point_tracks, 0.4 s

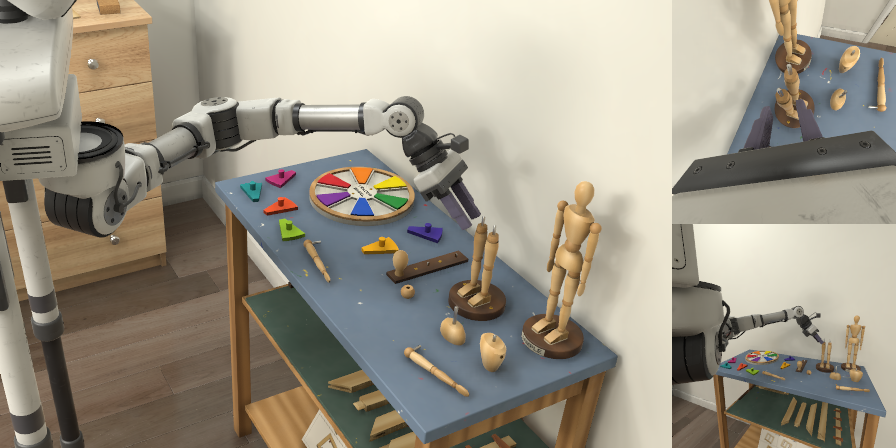R 247 -13 1571, 56 82 13, -50 45 -74, 34. Base. Camera 993, 4 -85 -53
0: (432.9, 162.7, 1.555)
1: (473.2, 209.9, 1.590)
2: (462.1, 222.7, 1.551)
base: (0.000, 0.000, 0.000)

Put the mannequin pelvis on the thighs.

0: (423.1, 160.3, 1.521)
1: (461.0, 200.9, 1.594)
2: (452.9, 225.3, 1.516)
